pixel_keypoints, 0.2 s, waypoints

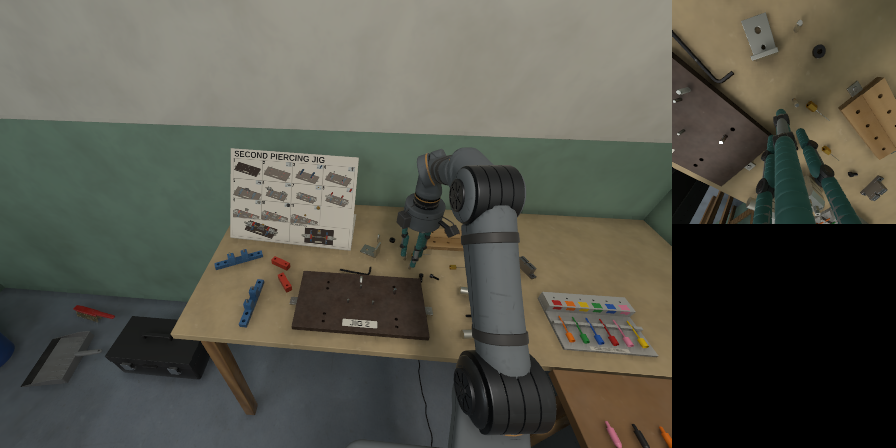R 228 96 877, 0 76 65, 10 -65 75, 40. Base. Camera 710, 0 -75 -66

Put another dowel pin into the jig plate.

R582500504576556505574535504 B500500500
